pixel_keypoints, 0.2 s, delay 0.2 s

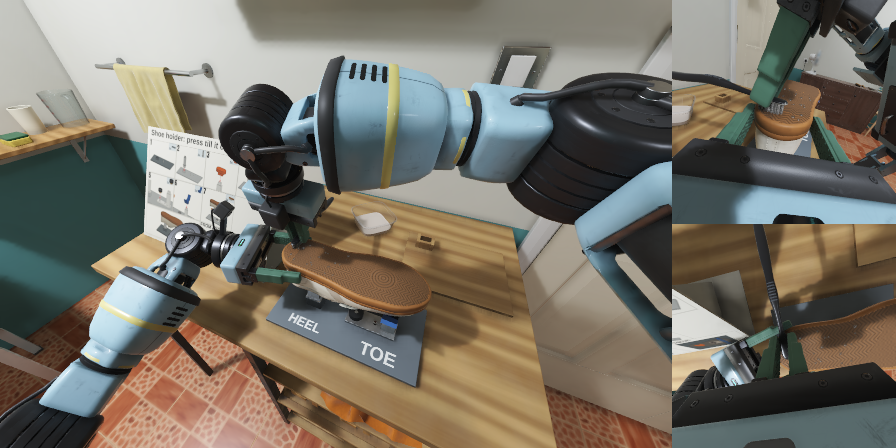R -68 17 431, 7 59 81, 92 27 -27, 12. L -66 63 435, 99 10 -10, -14 64 -76, 76. Base. Camera 466, 0 -77 -64

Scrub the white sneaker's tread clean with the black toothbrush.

R434458446449525456460530463 L402539500457578510469524492 B500500500
